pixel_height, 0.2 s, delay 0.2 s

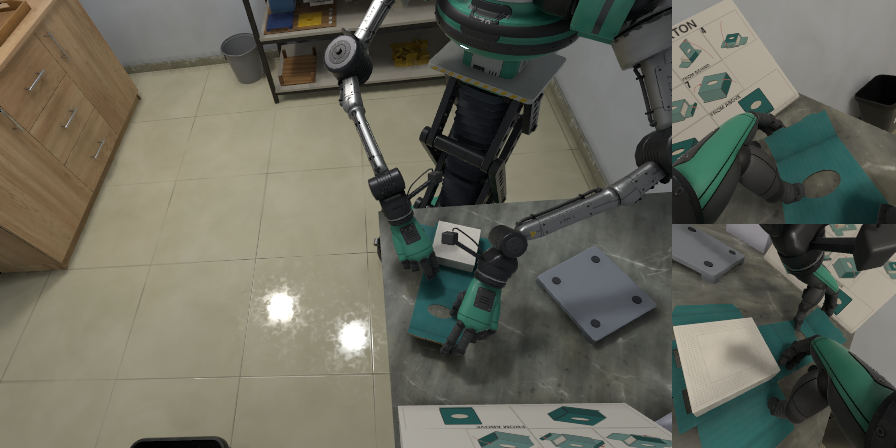R 112 816 415, 17 99 3, 32 -3 -95, 49, tips 14 16 124, 23 80 125, 6 80 125, -10 40 66, -21 39 59. L 148 808 244, -29 95 -12, 29 21 93, 74, tips 15 -3 124, 24 -97 125, 6 -86 125, -10 -40 66, -21 -39 59. Base. Camera 834, -10 83 54, 99 12 0

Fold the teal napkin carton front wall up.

R423260010502500500505t500500501i501500500m500510502r500500500l500500500 L451327024483495506484t500487500i499506501m500505500r500500500l500500500 B500500500
